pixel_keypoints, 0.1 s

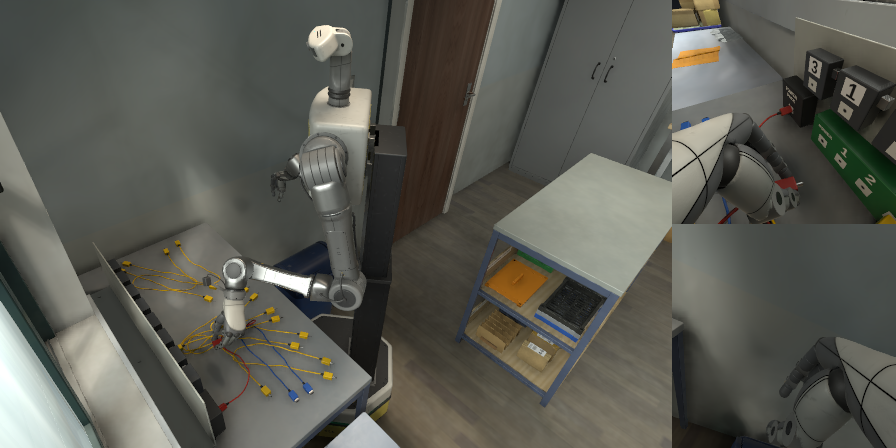R -263 -123 1821, -19 84 51, -56 -52 64, 17, tips 15 27 134, 17 74 135, 7 47 80, -11 43 71. L -359 358 1243, -54 74 40, -51 -67 54, 5, tips 16 -34 134, 17 -62 135, 7 -49 67, -11 -47 60. Base. Camera 1146, 4 -79 -61

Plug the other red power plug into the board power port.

R443421500t500500501i500500500m500500500r500500500 L397651478378690472381696477t504467486i506533483m500500500r500501500 B500500500
